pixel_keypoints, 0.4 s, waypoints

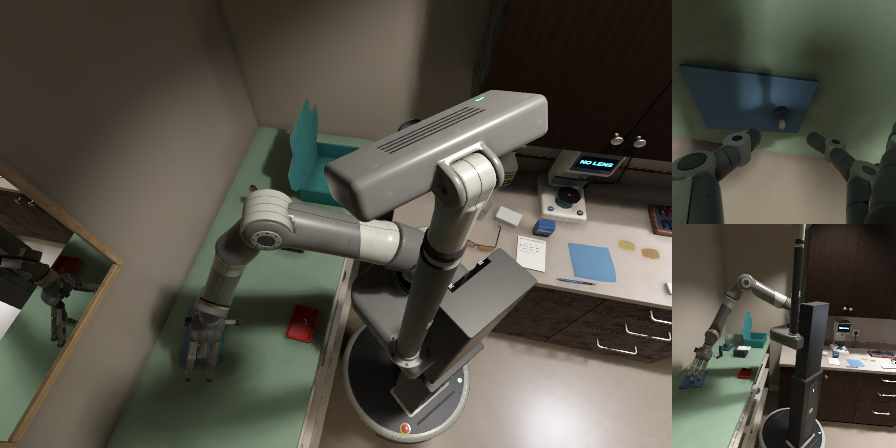R -434 375 1224, -37 59 72, 12 80 -59, 56, tips 0 -40 175, 30 125 157, 0 39 178, -30 120 161. Base. Camera 2153, -7 -53 -85

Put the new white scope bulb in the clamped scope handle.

R371648503368650505365689501t500500500i500500500m500500500r500504496 B500500500
